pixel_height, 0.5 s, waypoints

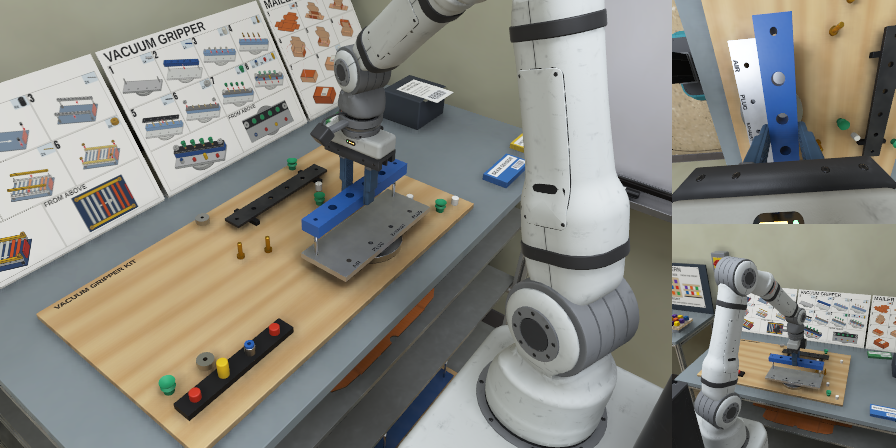R 41 570 851, 0 100 0, -78 0 63, 36. Base. Camera 680, 0 60 80, 100 -1 0

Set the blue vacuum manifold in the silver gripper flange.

R357193104500501500464 B500500500
